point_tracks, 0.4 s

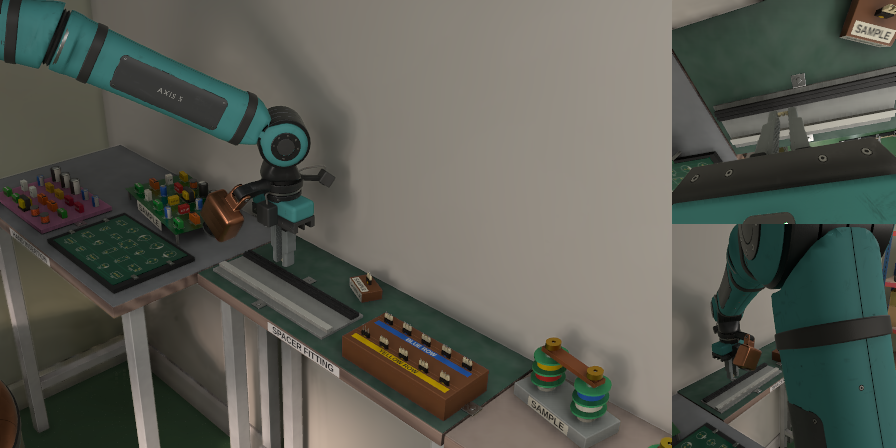R -92 56 1433, -2 89 46, 69 34 -64, 14. Base. Camera 764, 1 -89 -46
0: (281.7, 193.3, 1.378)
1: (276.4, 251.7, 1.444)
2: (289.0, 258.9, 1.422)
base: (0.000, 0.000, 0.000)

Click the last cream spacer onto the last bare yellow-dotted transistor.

0: (311.3, 198.4, 1.287)
1: (305.5, 261.1, 1.351)
2: (317.0, 267.5, 1.333)
